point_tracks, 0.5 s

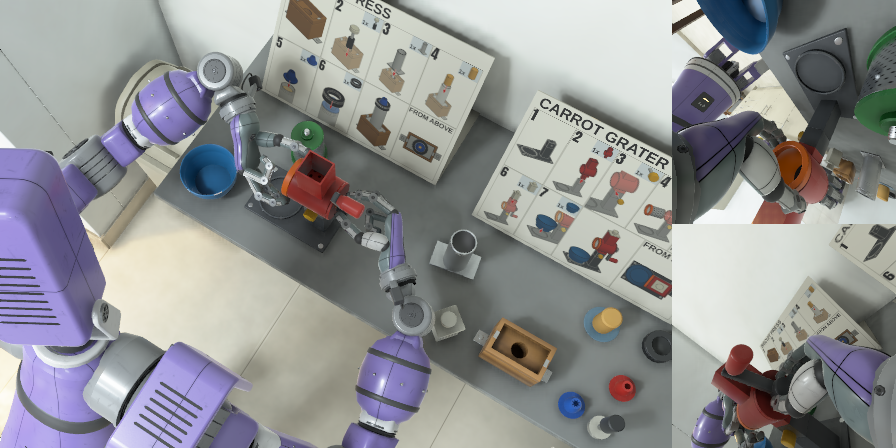R 21 -29 1294, -85 -49 19, 53 -83 20, 22, tips 16 27 124, 24 64 125, 7 65 125, -10 43 56. L -78 -87 1316, 85 49 -19, 42 -86 -30, 83, tips 15 2 124, 24 -96 126, 6 -95 126, -10 -40 66. Base. Camera 1369, -1 -34 -94
0: (406.4, 240.5, 1.270)
1: (340.8, 216.3, 1.289)
2: (353.4, 196.6, 1.298)
3: (0.016, 0.027, 0.124)
4: (0.024, 0.064, 0.125)
5: (0.007, 0.065, 0.125)
6: (-0.010, 0.043, 0.056)
10: (235.7, 143.1, 1.339)
11: (303.1, 148.8, 1.301)
12: (280.0, 199.2, 1.332)
13: (0.015, 0.002, 0.124)
14: (0.024, -0.096, 0.126)
15: (0.006, -0.095, 0.126)
16: (-0.010, -0.040, 0.066)
base: (0.000, 0.000, 0.000)

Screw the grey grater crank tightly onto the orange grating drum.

0: (406.0, 239.9, 1.271)
1: (342.6, 212.4, 1.291)
2: (350.9, 199.5, 1.297)
3: (0.017, 0.049, 0.117)
4: (0.022, 0.053, 0.122)
5: (0.006, 0.054, 0.120)
6: (-0.010, 0.042, 0.056)
10: (235.8, 143.2, 1.339)
11: (301.8, 151.6, 1.302)
12: (281.2, 196.9, 1.331)
13: (0.015, -0.004, 0.124)
14: (0.024, -0.090, 0.126)
15: (0.006, -0.090, 0.126)
16: (-0.010, -0.041, 0.065)
